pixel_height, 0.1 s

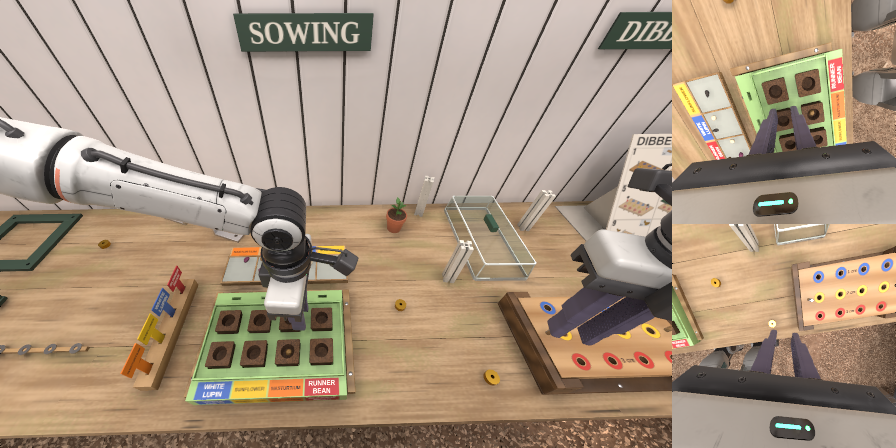R 330 365 149, 0 100 0, 96 0 -27, 27. L -68 484 224, 0 100 0, -6 0 -100, 25. Base. Head 0 46. Camera 560, 0 72 70, 100 0 0

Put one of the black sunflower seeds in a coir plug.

R573328195500500500500 L312289076500509500503 B500500500
